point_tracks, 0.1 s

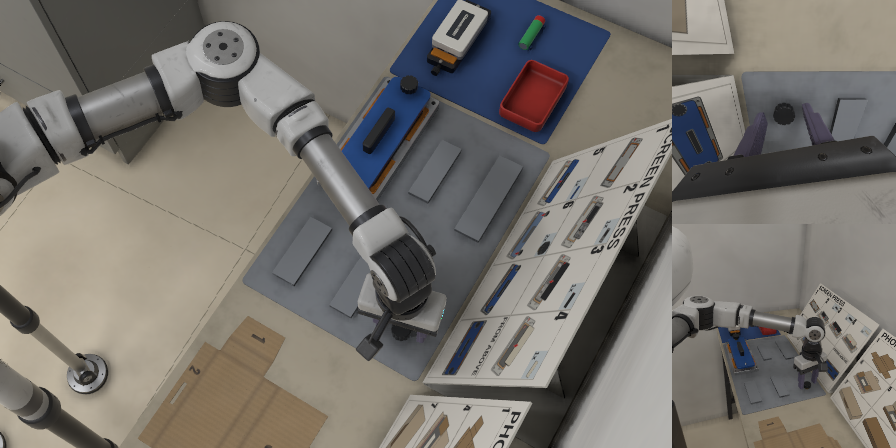R 95 150 1311, 6 43 90, -95 -27 19, 50. Base. Camera 1278, -6 -43 -90
0: (401.0, 297.4, 1.202)
1: (423.8, 333.8, 1.304)
2: (377.4, 319.8, 1.317)
base: (0.000, 0.000, 0.000)

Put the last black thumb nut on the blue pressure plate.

0: (400.8, 299.0, 1.208)
1: (423.7, 335.1, 1.309)
2: (377.4, 321.2, 1.323)
